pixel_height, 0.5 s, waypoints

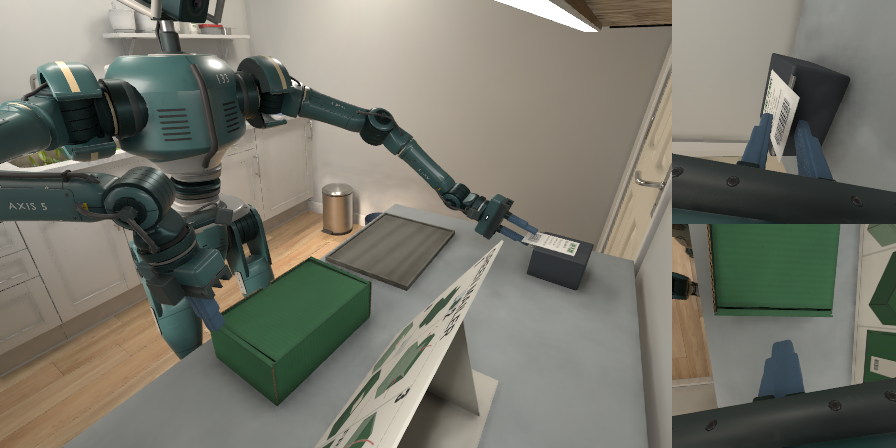R -185 358 403, 22 97 8, 90 -17 -40, 0. L 488 440 801, 74 28 -61, -22 96 17, 26. Base. Camera 517, -1 45 89, 100 1 0

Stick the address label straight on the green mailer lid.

R213319160 L528235077500500500492 B500500500
